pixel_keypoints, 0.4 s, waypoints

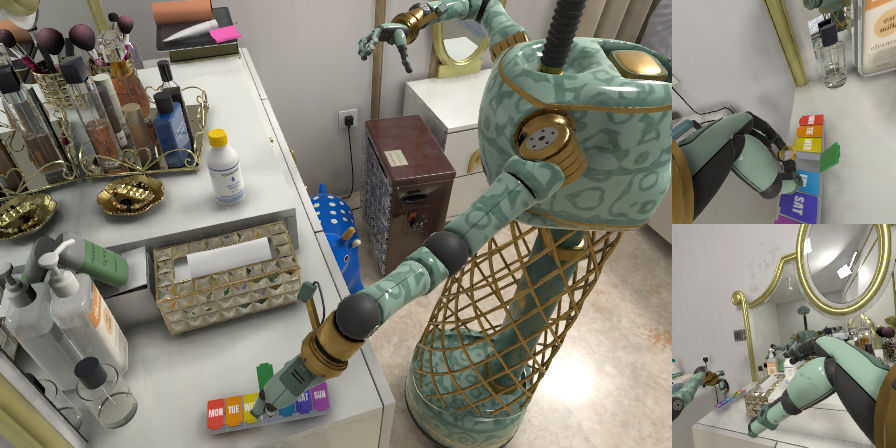R 105 -329 938, -1 93 -38, -90 -18 -40, 81, tips 13 -10 103, 18 89 104, 3 90 105. L -88 251 674, -25 53 81, 65 -53 54, 9, tips 14 -23 90, 15 -53 92, 5 -37 57. Camera 1614, -1 -73 -69

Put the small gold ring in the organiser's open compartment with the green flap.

R549189500 L447729519440751515428769519t500499499i500503499m500500499
